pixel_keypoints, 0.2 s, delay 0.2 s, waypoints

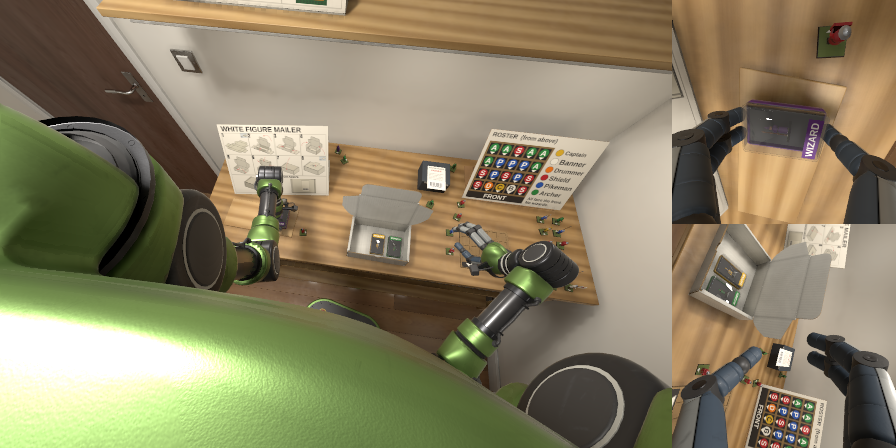R 365 41 747, -42 -44 79, -23 -79 -56, 50, tips 0 -34 146, 12 33 146, -12 33 147. L -224 -26 1047, 1 29 96, -12 95 -29, 79, tips 0 48 145, 12 -48 147, -12 -48 147. Base. Head 22 67. Camera 999, 0 -39 -92

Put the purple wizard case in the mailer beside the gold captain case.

R659553500621534503622504496t500500500i500500500m500500500 L434470422441495444449465424t500474497i500522498m500523498 B500500500 E498499
